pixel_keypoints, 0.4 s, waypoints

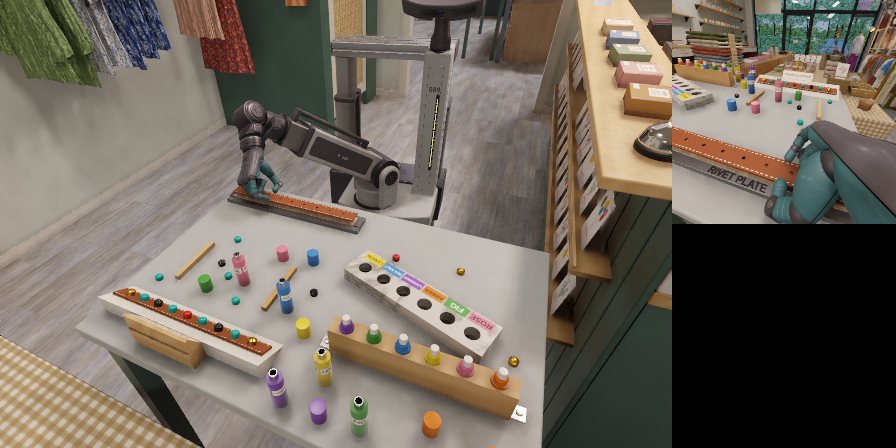R -165 -68 996, 53 79 31, -45 58 -68, 7, tips 17 27 104, 18 67 105, 7 33 70, -8 29 64, -17 31 56. Base. Camera 581, -5 -78 -62

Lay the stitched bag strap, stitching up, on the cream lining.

R409404502438459500434465505t500506497i500493497m500500500r500499500l501500501 B500500500
